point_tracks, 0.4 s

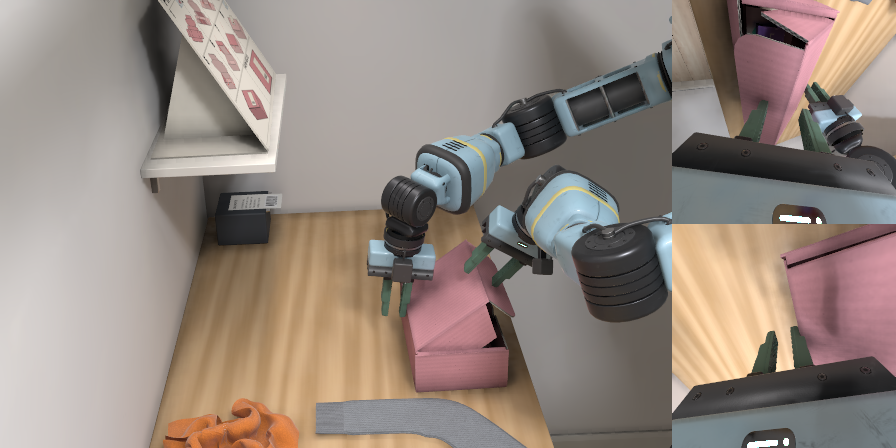R 102 148 1655, -9 89 44, 100 8 5, 20. L 245 79 1559, -46 59 66, -87 -43 -23, 44. Base. Camera 1716, -5 -90 -44
0: (401.5, 247.0, 1.602)
1: (381.7, 306.4, 1.654)
2: (404.2, 308.0, 1.656)
10: (526.8, 228.2, 1.480)
11: (467.1, 262.6, 1.552)
12: (499.6, 278.9, 1.566)
base: (0.000, 0.000, 0.000)

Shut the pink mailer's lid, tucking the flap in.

0: (401.5, 247.5, 1.603)
1: (381.7, 306.9, 1.654)
2: (404.4, 308.5, 1.657)
10: (521.3, 241.5, 1.491)
11: (462.1, 275.3, 1.563)
12: (494.4, 291.1, 1.578)
